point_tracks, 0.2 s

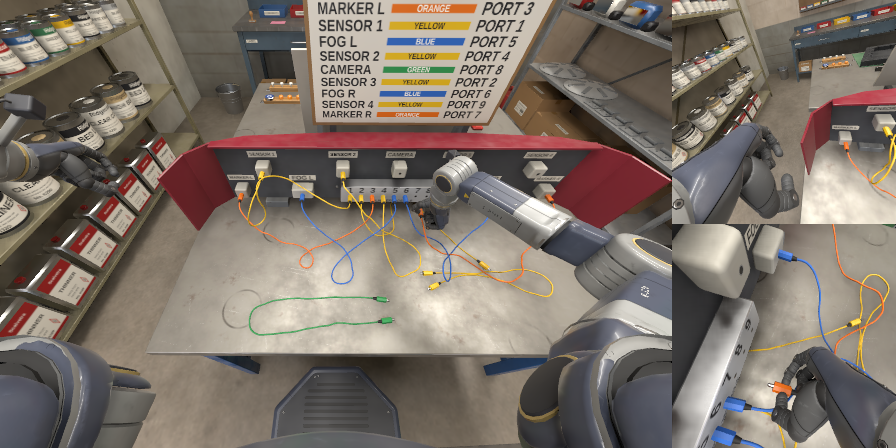R 256 -27 737, -49 19 85, 81 46 36, 3, tips 19 33 106, 20 57 108, 7 45 62, -10 43 56, -22 42 51. L -446 -84 484, 32 42 85, 50 68 -53, 15, tips 18 -26 106, 17 -69 107, 6 -44 74, -10 -41 66, -22 -40 59. Base. Head 0 52. Camera 1435, 0 -61 -79
0: (451.5, 204.6, 0.634)
1: (414.2, 212.7, 0.733)
2: (419.2, 216.1, 0.741)
3: (0.019, 0.033, 0.106)
4: (0.020, 0.057, 0.108)
5: (0.007, 0.045, 0.062)
6: (-0.010, 0.043, 0.056)
7: (-0.022, 0.042, 0.051)
10: (37.2, 140.5, 0.383)
11: (118.7, 187.4, 0.475)
12: (118.5, 177.3, 0.494)
13: (0.018, -0.026, 0.106)
14: (0.017, -0.069, 0.107)
15: (0.006, -0.044, 0.074)
16: (-0.010, -0.041, 0.066)
17: (-0.022, -0.040, 0.059)
base: (0.000, 0.000, 0.000)
head: (-0.002, 0.908)

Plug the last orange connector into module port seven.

0: (449.4, 200.1, 0.646)
1: (413.1, 208.6, 0.745)
2: (417.4, 211.6, 0.752)
3: (0.019, 0.042, 0.102)
4: (0.021, 0.047, 0.102)
6: (-0.010, 0.042, 0.056)
7: (-0.021, 0.041, 0.051)
14: (0.017, -0.069, 0.108)
17: (-0.021, -0.040, 0.059)
head: (-0.005, 0.907)
